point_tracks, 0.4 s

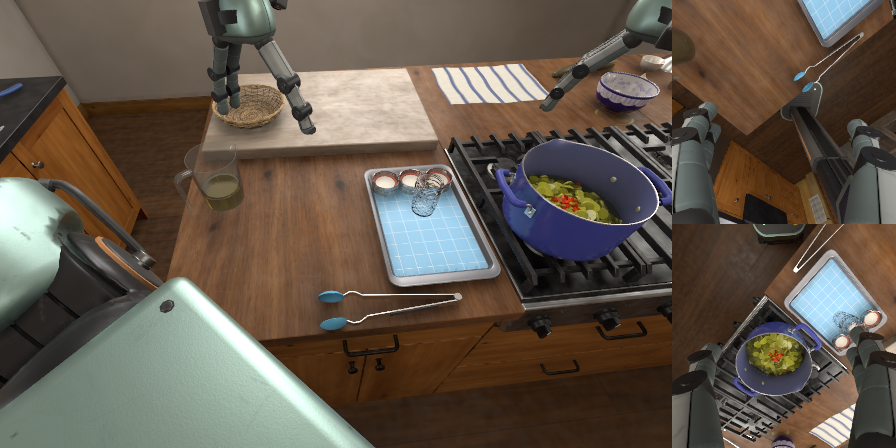R 351 -137 418, 0 64 77, -78 -48 40, 126, tips 0 -75 146, 12 74 147, -12 74 147. L -97 -151 443, 9 72 69, 81 35 -48, 126, tips 0 75 145, 12 -74 147, -12 -74 147. Camera 644, 0 -64 -77
0: (691.1, 6.1, 0.326)
1: (682.4, 136.4, 0.389)
2: (552.5, 96.1, 0.448)
3: (0.000, -0.075, 0.146)
4: (0.012, 0.074, 0.147)
5: (-0.012, 0.074, 0.147)
10: (235.5, 4.8, 0.360)
11: (304.2, 121.1, 0.408)
12: (227.0, 100.4, 0.477)
13: (0.000, 0.075, 0.145)
14: (0.012, -0.074, 0.147)
15: (-0.012, -0.074, 0.147)

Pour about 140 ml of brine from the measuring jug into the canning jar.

0: (688.6, 6.3, 0.328)
1: (680.4, 136.0, 0.391)
2: (551.2, 95.9, 0.449)
10: (245.2, 25.9, 0.409)
11: (335.0, 91.3, 0.397)
12: (258.4, 137.5, 0.485)
